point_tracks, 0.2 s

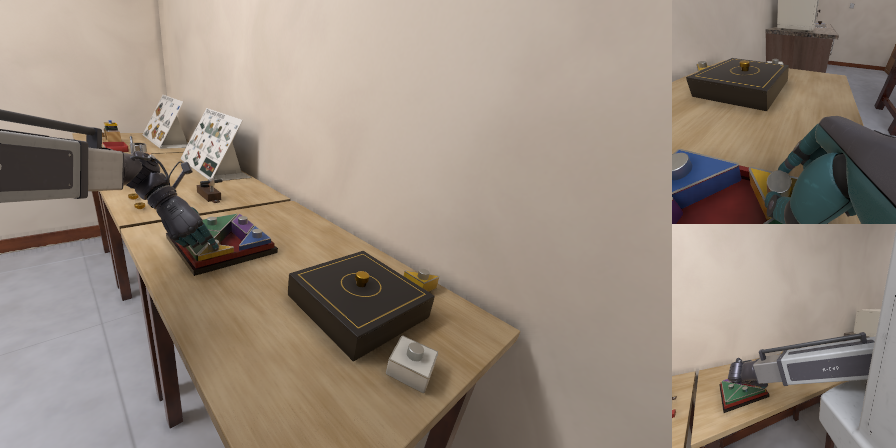R -308 44 789, 36 67 65, 58 39 -72, 4, tips 15 32 122, 15 69 123, 7 32 70, -8 29 64, -17 31 57. Base. Camera 448, 11 -91 -40
0: (177.8, 206.6, 0.711)
1: (209.3, 238.6, 0.798)
2: (212.2, 242.7, 0.781)
3: (0.015, 0.032, 0.122)
4: (0.015, 0.069, 0.123)
5: (0.007, 0.032, 0.070)
6: (-0.008, 0.029, 0.064)
7: (-0.017, 0.031, 0.057)
base: (0.000, 0.000, 0.000)

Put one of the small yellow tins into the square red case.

0: (177.8, 206.8, 0.711)
1: (209.3, 238.8, 0.798)
2: (212.2, 242.9, 0.781)
3: (0.015, 0.031, 0.122)
7: (-0.016, 0.031, 0.056)
